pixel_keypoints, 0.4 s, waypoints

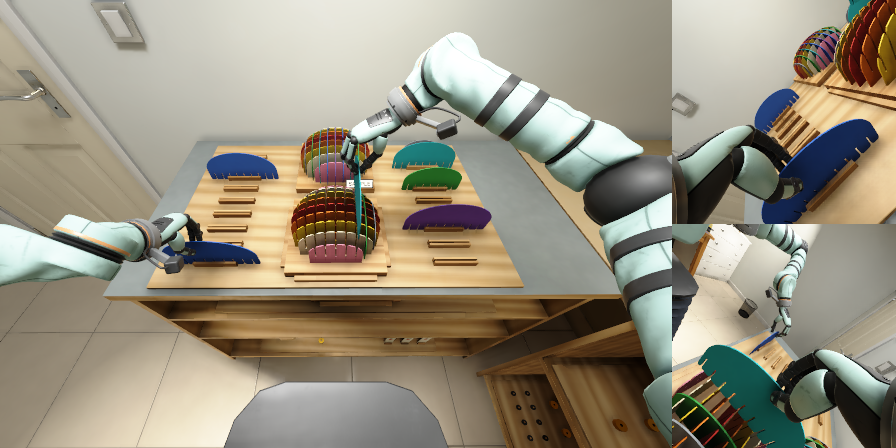R 46 -108 476, -13 64 76, -99 0 -16, 0, tips 15 37 101, 19 46 103, 4 45 101. L -293 42 504, 0 53 85, 0 85 -53, 16, tips 13 -24 105, 18 -54 105, 3 -53 105. Base. Head 0 45. Camera 1370, 0 -62 -78

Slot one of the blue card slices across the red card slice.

R537324500t501514493i498492497m500494497 L322479499356535508359522491t502484496i500508497m501508496 B500500500 E500500
